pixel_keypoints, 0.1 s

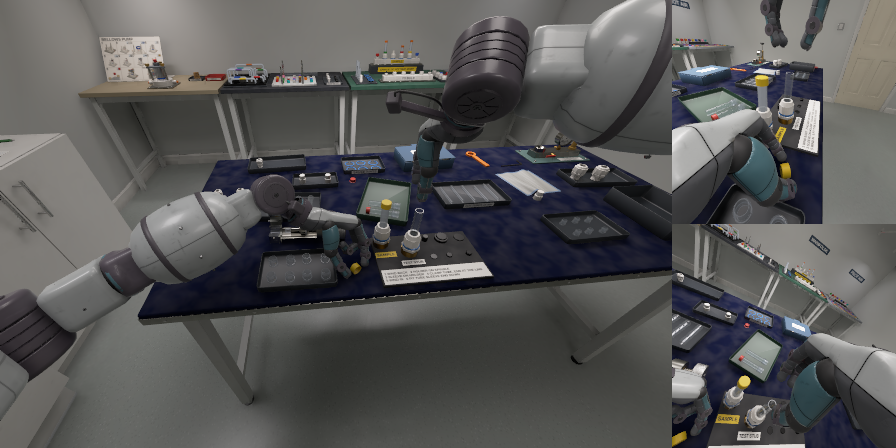R 179 -82 537, 0 76 65, 24 -63 74, 40, tips 21 28 153, 34 88 155, 9 88 154. L 44 97 621, 35 92 18, -79 39 -47, 19, tips 22 -30 153, 23 -85 155, 9 -54 93. Base. Head -1 40. Camera 496, 0 -76 -65

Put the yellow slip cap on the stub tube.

R600352500585452496585428504t500500500i500500500m500499500 L500489503512562507521554498t500490500i501508500m500500500 B500500500 E499500
